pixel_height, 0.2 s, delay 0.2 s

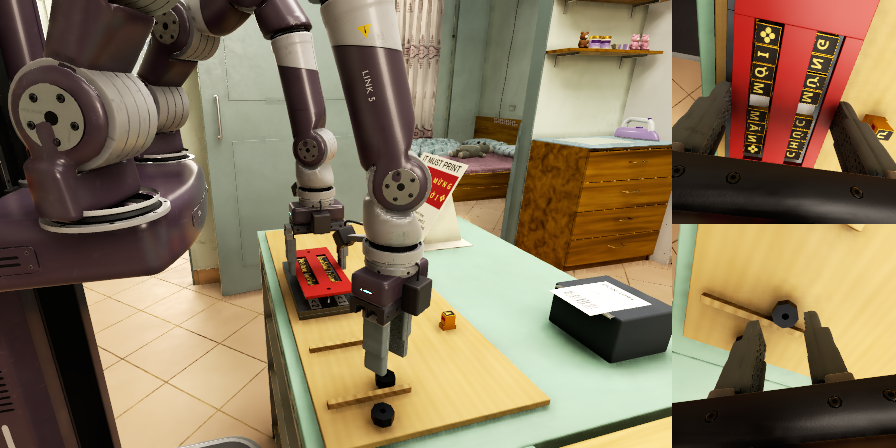R 64 311 405, -1 100 0, 66 1 75, 36. L -36 313 674, 0 100 0, 96 0 27, 87. Base. Camera 375, 0 32 95, 100 0 0

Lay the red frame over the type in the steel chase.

R385352064500500500500 L316265058500500500490 B500500500
